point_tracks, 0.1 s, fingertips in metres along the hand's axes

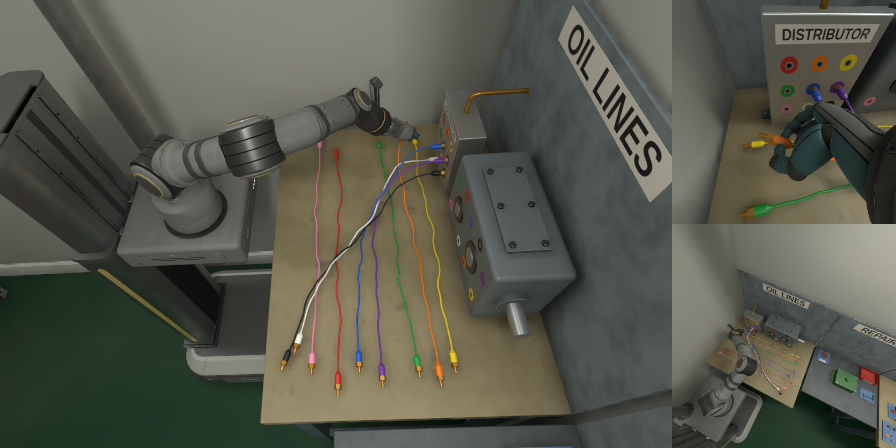R 176 -238 1005, 21 -12 97, 87 47 -14, 3, tips 14 28 90, 16 49 92, 6 38 53. Base. Camera 810, -7 -54 -84
0: (400.2, 125.7, 0.888)
1: (398.6, 129.7, 1.006)
2: (406.4, 133.4, 1.003)
3 thumb: (0.014, 0.028, 0.090)
4 index: (0.016, 0.049, 0.092)
5 middle: (0.006, 0.038, 0.053)
base: (0.000, 0.000, 0.000)

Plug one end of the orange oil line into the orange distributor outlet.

0: (394.2, 118.5, 0.855)
1: (399.1, 121.2, 0.969)
2: (404.9, 126.5, 0.967)
3 thumb: (0.015, 0.033, 0.089)
4 index: (0.016, 0.045, 0.090)
